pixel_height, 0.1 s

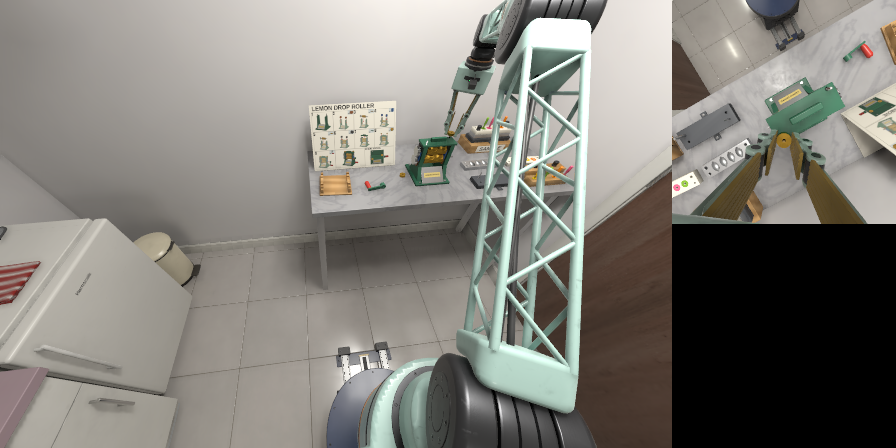R 512 518 988, 0 100 0, -86 0 51, 26. Base. Camera 741, 0 76 65, 100 0 0

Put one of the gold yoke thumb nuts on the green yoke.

R451130218500500500491 B500500500
